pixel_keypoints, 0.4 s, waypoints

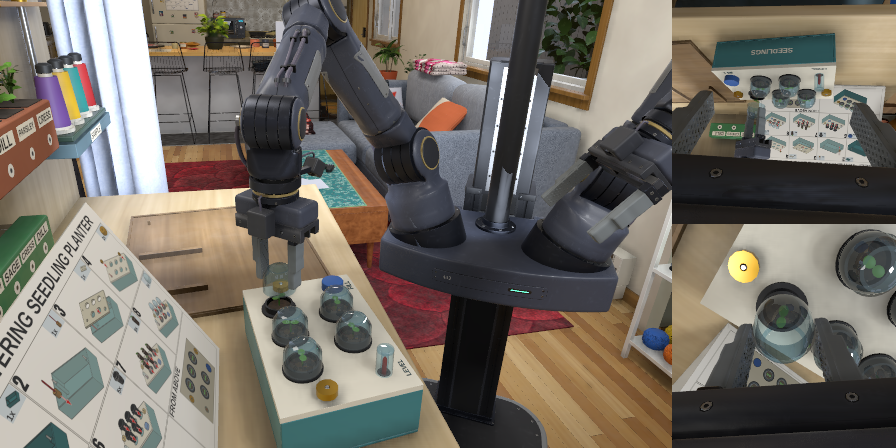R -84 74 706, -2 91 41, 87 22 -45, 47. L 315 -15 635, -69 68 25, 8 41 -91, 110. Base. Camera 1364, 2 -91 -41

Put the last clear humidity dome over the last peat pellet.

R438469506424572505458590508 L812384500 B500500500
